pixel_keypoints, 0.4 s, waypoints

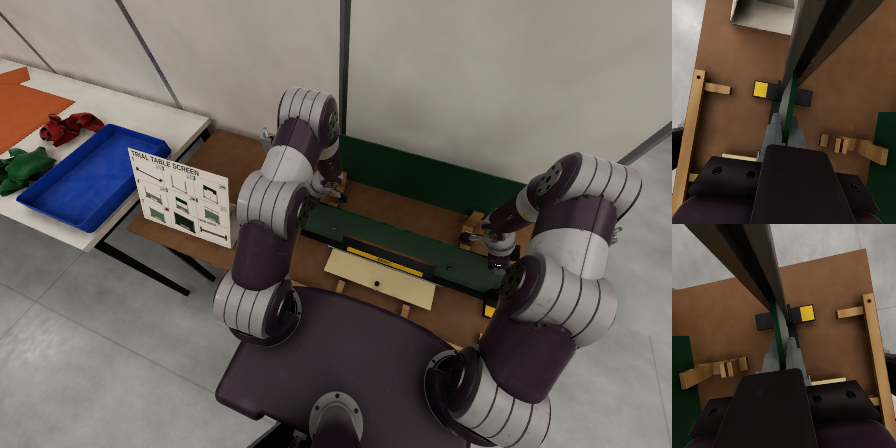R 493 133 787, 43 59 68, -37 81 -46, 10. L -111 -72 905, -43 30 85, 36 -81 46, 10. Base. Camera 1690, 0 -50 -86

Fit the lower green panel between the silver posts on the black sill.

R660533502662549514660580490 L480446502471458509464478494 B500500500
